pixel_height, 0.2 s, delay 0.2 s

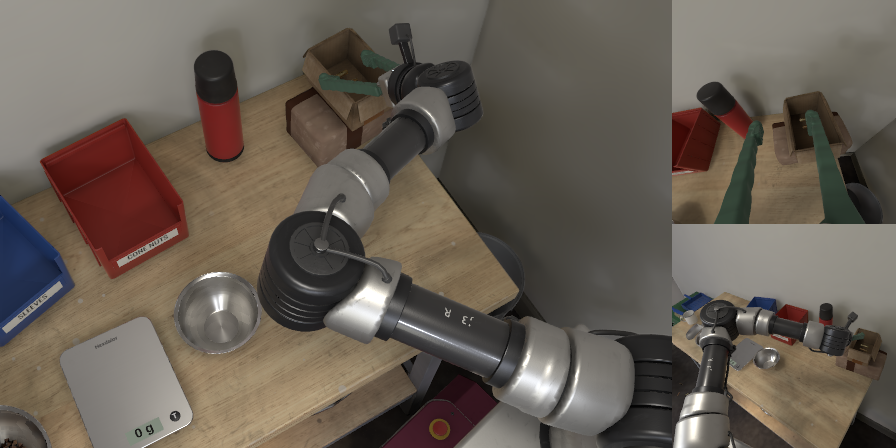R 61 1024 816, -48 61 64, 80 1 60, 66. Camera 1271, 4 88 47, 100 -4 0

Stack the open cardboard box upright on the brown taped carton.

R351069255503500503500
